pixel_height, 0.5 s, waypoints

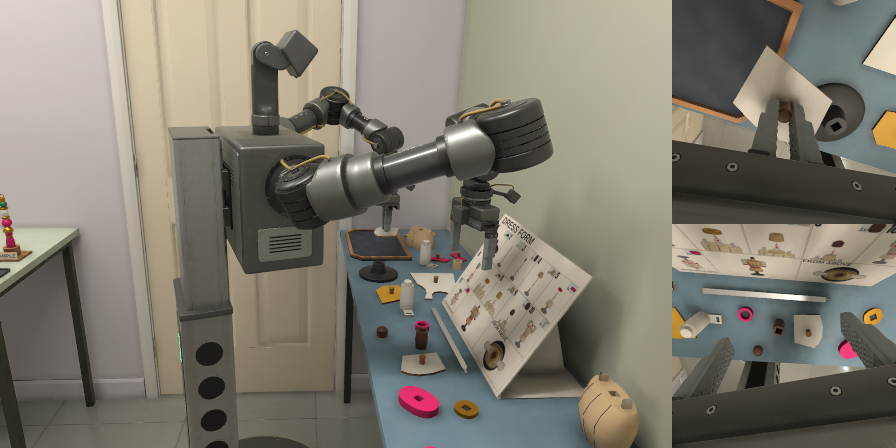R 305 391 1034, 0 100 0, 36 0 -93, 110. L 176 500 1569, 0 100 0, 21 0 -98, 13. Base. Camera 627, 1 30 95, 100 -2 0

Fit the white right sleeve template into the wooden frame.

R469254236 L389229097500597500488 B500500500
